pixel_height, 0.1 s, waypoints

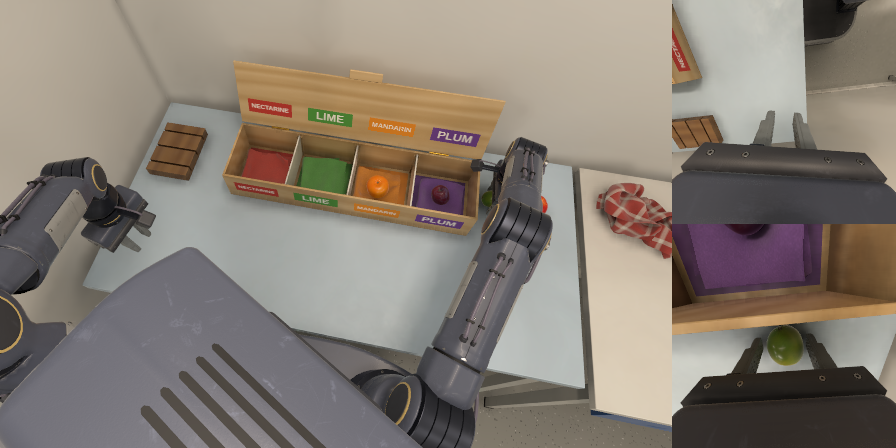R 431 983 542, 1 100 3, 20 -3 98, 62. L -403 761 329, 1 100 0, -39 0 -92, 26. Base. Camera 1003, 0 90 43, 100 0 0

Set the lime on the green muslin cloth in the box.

R491199020501500500491 L138238242500500500500 B500500500
